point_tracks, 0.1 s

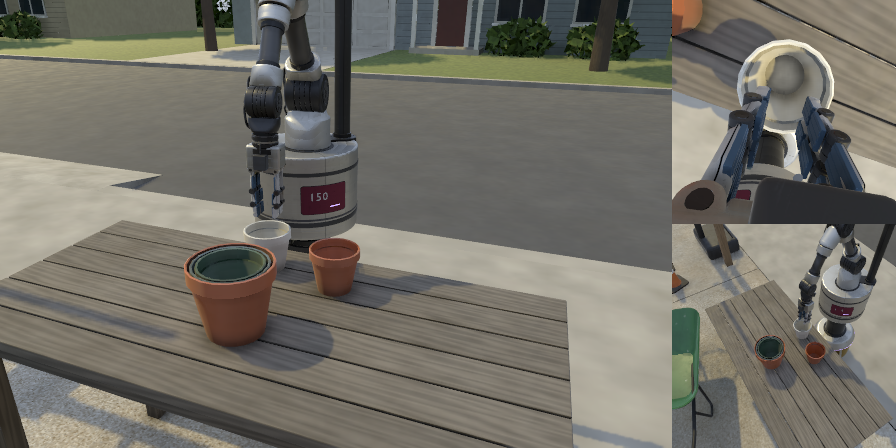R -171 -43 1282, -1 93 36, -98 -9 20, 36. Camera 626, 0 -92 -39
0: (264.9, 158.9, 1.238)
1: (277.3, 206.7, 1.276)
2: (256.2, 204.9, 1.287)

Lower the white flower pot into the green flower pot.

0: (264.8, 161.2, 1.240)
1: (277.2, 208.9, 1.278)
2: (256.1, 207.0, 1.289)
